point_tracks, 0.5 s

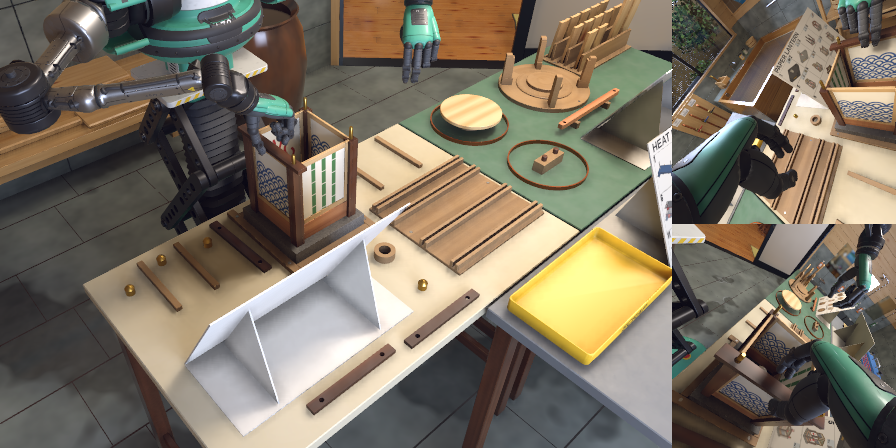R -129 -164 1244, 5 74 67, 73 -49 48, 37, tips 15 20 125, 24 73 126, 7 72 125, -10 40 62, -22 39 57. L 158 -329 1341, 0 74 67, -2 -67 74, 24, tips 15 -27 124, 24 -66 126, 6 -66 125, -10 -41 66, -22 -39 60. Base. Camera 980, 1 -74 -67
0: (263.4, 88.9, 1.164)
1: (260.1, 147.6, 1.231)
2: (282.1, 135.6, 1.258)
3: (0.015, 0.020, 0.125)
4: (0.024, 0.073, 0.126)
5: (0.007, 0.072, 0.125)
6: (-0.010, 0.040, 0.062)
7: (-0.022, 0.039, 0.057)
10: (412.7, 18.4, 1.260)
11: (406.9, 66.7, 1.357)
12: (409.0, 76.5, 1.325)
13: (0.015, -0.027, 0.124)
14: (0.024, -0.066, 0.126)
15: (0.006, -0.066, 0.125)
16: (-0.010, -0.041, 0.066)
17: (-0.022, -0.039, 0.060)
base: (0.000, 0.000, 0.000)

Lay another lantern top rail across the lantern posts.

0: (263.1, 83.0, 1.156)
1: (259.7, 142.5, 1.223)
2: (281.8, 130.5, 1.250)
3: (0.015, 0.021, 0.125)
4: (0.024, 0.072, 0.126)
6: (-0.010, 0.039, 0.066)
7: (-0.021, 0.039, 0.059)
10: (412.7, 18.4, 1.260)
11: (406.9, 66.7, 1.356)
12: (408.9, 76.5, 1.325)
13: (0.015, -0.028, 0.124)
14: (0.023, -0.065, 0.125)
17: (-0.021, -0.039, 0.060)
